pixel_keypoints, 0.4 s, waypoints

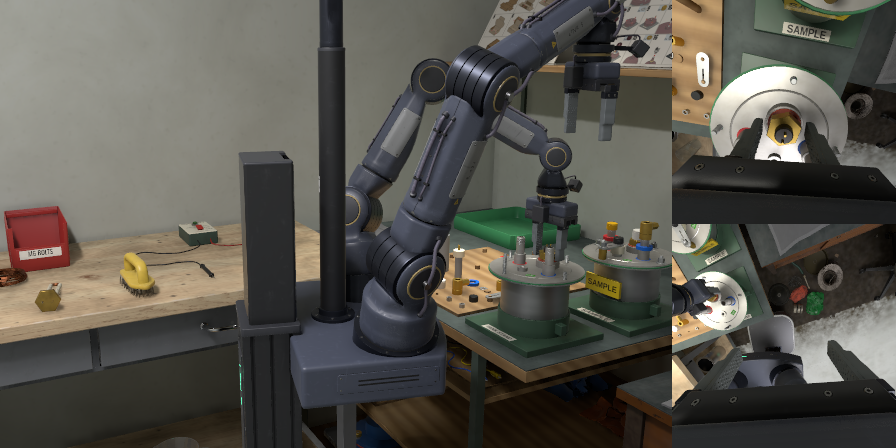R 456 -171 1311, 1 97 24, 20 24 -95, 110. L 481 64 1634, 1 97 24, 55 20 -81, 54. Base. Camera 655, -1 -97 -25

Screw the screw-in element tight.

R753258500730353500767365500 L713464500726540518693541483 B500500500
